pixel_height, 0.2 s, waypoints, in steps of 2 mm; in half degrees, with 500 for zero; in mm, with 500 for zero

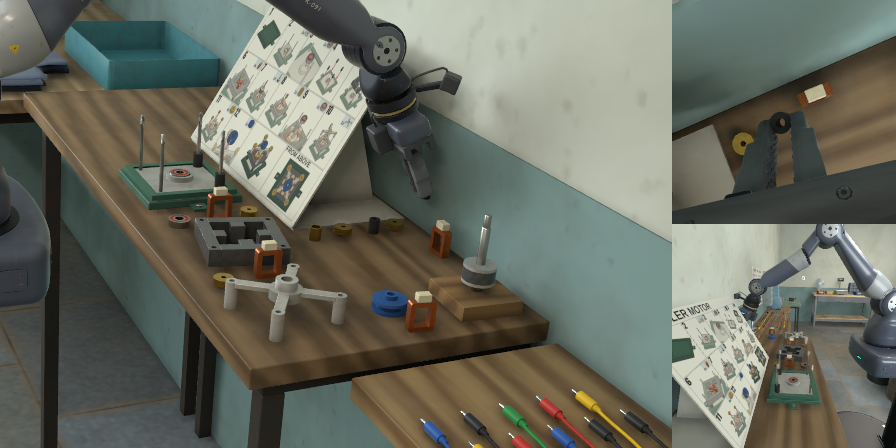R 176 527 1499, 41 90 15, 34 0 -94, 14. Camera 1442, 4 37 93, 99 -10 0

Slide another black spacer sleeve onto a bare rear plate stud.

R414156480500498501486
